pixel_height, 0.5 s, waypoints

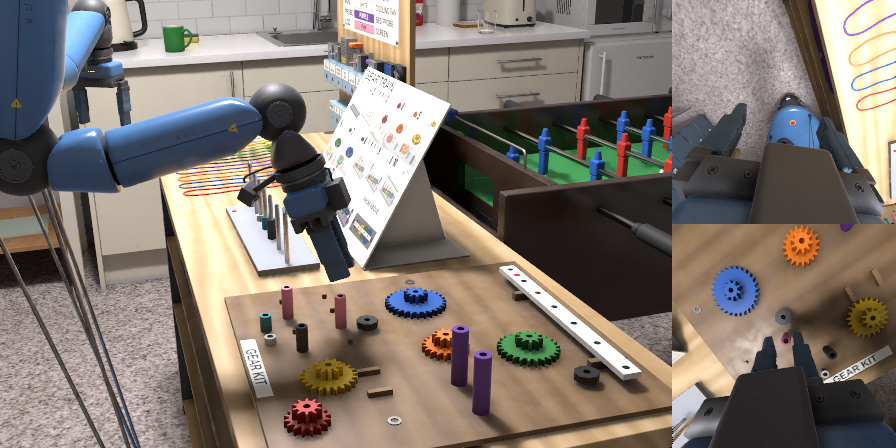R -6 424 1019, 34 94 -6, -17 0 -99, 25. L -517 370 1759, 0 100 0, 95 0 -32, 94. Base. Camera 524, -1 34 94, 100 3 0

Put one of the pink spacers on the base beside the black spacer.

R340299050500500500500 L104118154 B500500500
